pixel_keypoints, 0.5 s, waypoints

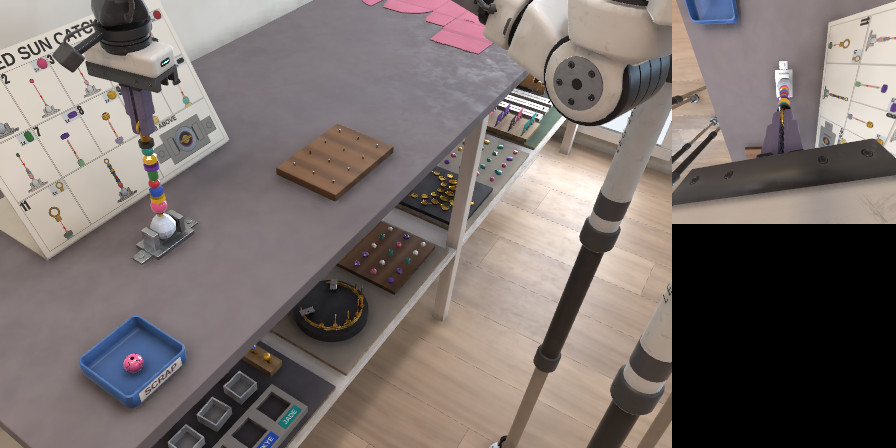R -270 -139 888, -2 76 65, -92 -28 29, 4. Camera 696, 3 -76 -65

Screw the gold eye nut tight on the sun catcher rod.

R291232501306358497309347506
